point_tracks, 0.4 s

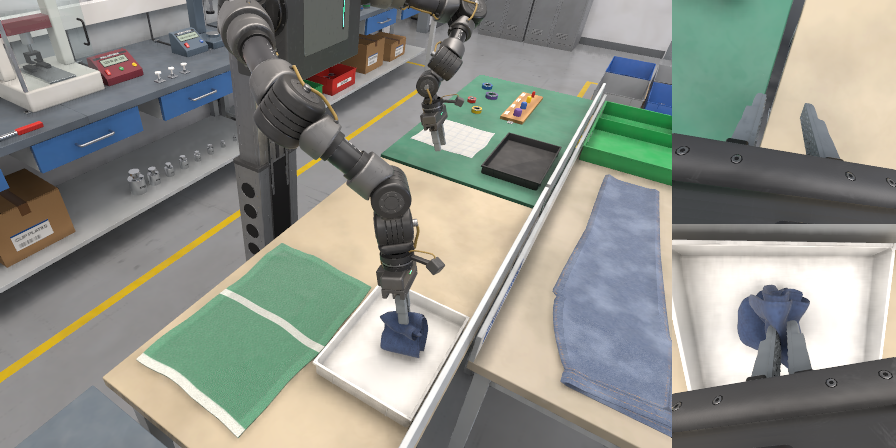R 146 196 972, 16 93 34, -38 38 -85, 9. L 351 -269 1541, 27 85 45, -47 53 -71, 40. Base. Camera 1692, 3 -79 -61
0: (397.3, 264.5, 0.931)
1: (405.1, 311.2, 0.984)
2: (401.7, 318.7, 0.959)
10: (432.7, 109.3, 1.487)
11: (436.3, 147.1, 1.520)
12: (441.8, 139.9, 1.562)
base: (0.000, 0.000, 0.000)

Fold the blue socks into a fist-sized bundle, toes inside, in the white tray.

0: (407.5, 256.8, 0.995)
1: (411.8, 306.0, 1.031)
2: (409.5, 310.4, 1.009)
10: (432.8, 109.3, 1.487)
11: (436.3, 147.1, 1.520)
12: (441.8, 139.9, 1.562)
